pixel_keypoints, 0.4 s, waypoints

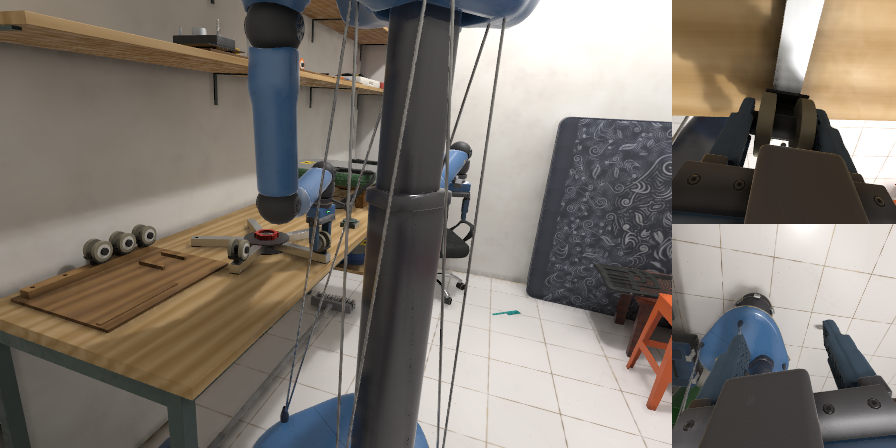R 410 -30 1415, -5 96 28, 100 6 -1, 76. L -51 60 1267, -5 96 29, 50 -23 83, 57. Base. Camera 483, 5 -96 -29

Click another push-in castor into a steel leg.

R618437500 L485472500490521506474532494 B500500500
